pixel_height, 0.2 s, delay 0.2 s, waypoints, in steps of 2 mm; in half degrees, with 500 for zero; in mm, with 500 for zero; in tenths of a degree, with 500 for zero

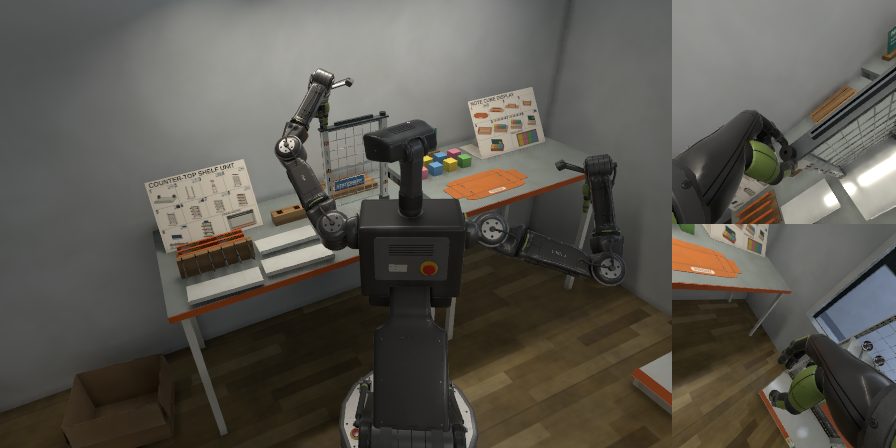R 763 792 1282, 5 100 6, 59 -8 80, 42, tips 15 18 124, 24 75 125, 6 75 125, -10 40 66, -21 39 59. L -94 605 1682, 0 100 0, 32 0 -95, 11, tips 17 -29 124, 15 -66 125, 6 -44 69, -10 -42 61, -21 -41 56. Base. Camera 1798, -4 53 85, 100 7 0

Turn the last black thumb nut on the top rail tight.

R587203503500500500500t500499500i500500500m500501500r500500499l500500500 L322123597499500499489t497486497i503515497m500500500r500500500l500500500 B500500499
